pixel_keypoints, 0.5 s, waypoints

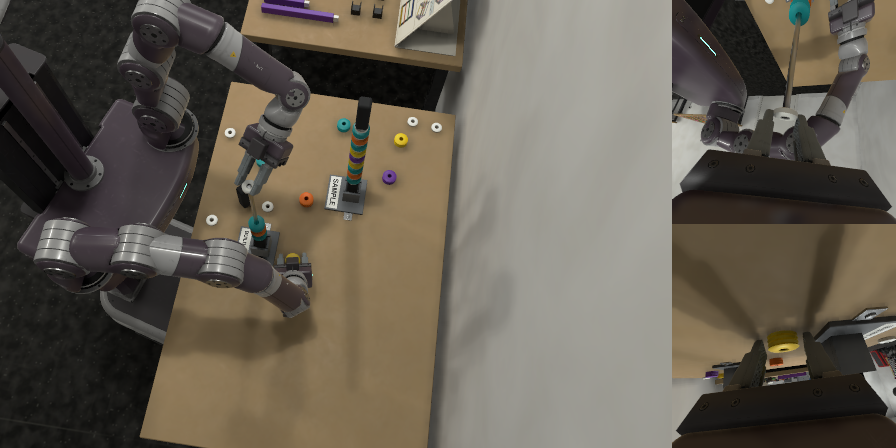R -117 96 1630, -8 -38 92, -100 4 -6, 52. L -186 -85 1282, -44 80 42, 82 55 -18, 30. Base. Camera 1568, 4 -38 -93

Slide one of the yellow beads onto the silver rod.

R457583500465551500447552500 L434367500420447500404432499 B500500500
